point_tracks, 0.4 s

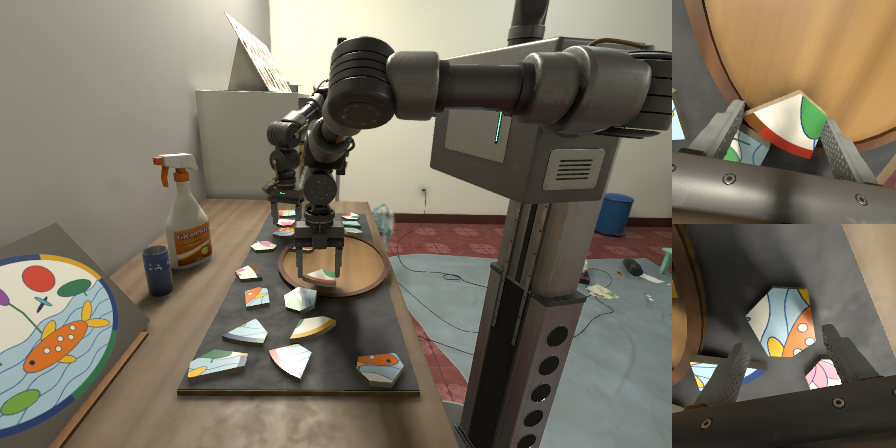R -166 -6 1161, -2 94 34, -94 -13 30, 73. L -41 114 824, -3 94 33, 100 0 8, 76. Camera 449, 2 -94 -34
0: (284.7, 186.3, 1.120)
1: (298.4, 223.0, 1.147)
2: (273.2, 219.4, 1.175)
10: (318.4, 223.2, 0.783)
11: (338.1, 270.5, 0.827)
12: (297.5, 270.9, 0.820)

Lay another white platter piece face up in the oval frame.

0: (284.7, 186.3, 1.118)
1: (298.3, 223.1, 1.145)
2: (273.1, 219.4, 1.173)
10: (318.4, 224.5, 0.784)
11: (336.1, 271.7, 0.828)
12: (298.9, 271.7, 0.821)
